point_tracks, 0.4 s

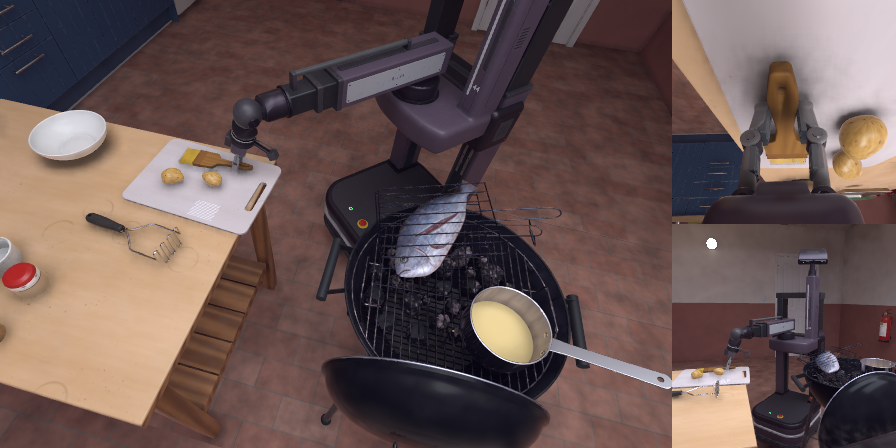R -286 -175 1043, -35 50 79, -21 78 -59, 20. Camera 849, 6 -59 -81
0: (242.3, 133.9, 0.948)
1: (238.9, 158.2, 1.055)
2: (233.7, 167.7, 1.031)

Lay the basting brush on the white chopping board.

0: (242.4, 134.3, 0.949)
1: (240.1, 156.6, 1.061)
2: (232.7, 170.0, 1.027)
